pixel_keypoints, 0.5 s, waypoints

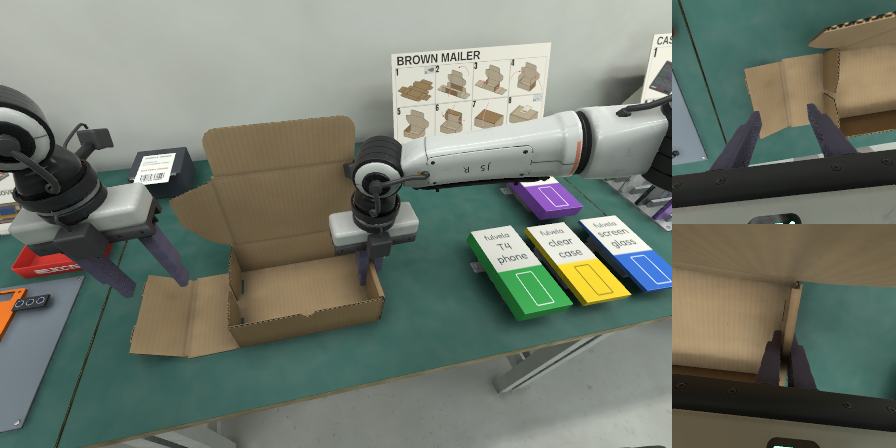R 59 100 574, 2 66 75, 98 -16 12, 9. L -274 87 455, 6 66 75, 98 -19 9, 70. Base. Camera 518, 0 -67 -74

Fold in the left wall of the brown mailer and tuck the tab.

R534523515528581514537578511 L193558545289611531231632541 B500500500
